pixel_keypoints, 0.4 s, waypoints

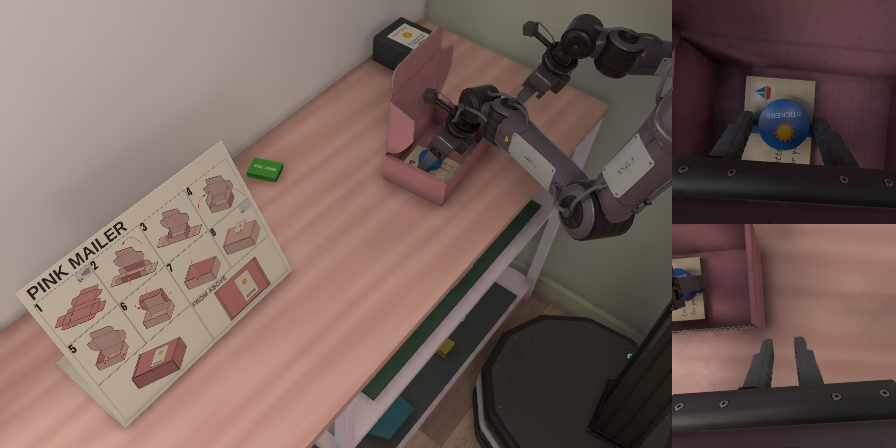R 407 -276 1457, -33 41 85, 56 -64 53, 22. L 214 -152 1479, -33 41 85, 57 -63 52, 65. Base. Camera 1076, 0 -64 -77

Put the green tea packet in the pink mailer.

R716262500 L628325444611356449591390447 B500500500
